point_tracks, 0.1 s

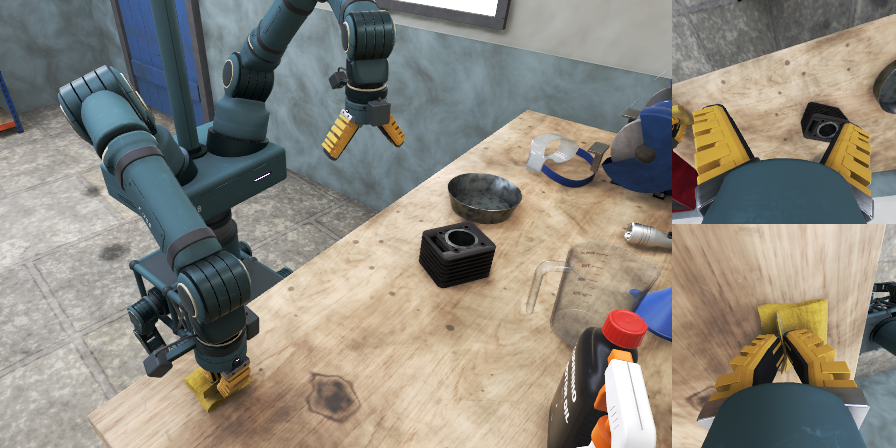R -164 223 707, -10 76 65, -72 -50 48, 1. L 50 -130 860, 0 82 58, 91 -24 34, 87. Camera 1517, 1 -82 -58
0: (217.7, 324.8, 0.630)
1: (227.0, 380.7, 0.702)
2: (218.2, 371.2, 0.712)
10: (365.6, 83.0, 0.791)
11: (389.4, 144.0, 0.878)
12: (335.5, 155.2, 0.842)

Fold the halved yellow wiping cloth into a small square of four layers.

0: (217.6, 324.5, 0.630)
1: (232.6, 386.4, 0.696)
2: (212.9, 365.3, 0.719)
10: (365.5, 83.0, 0.791)
11: (389.3, 144.0, 0.878)
12: (335.4, 155.2, 0.842)
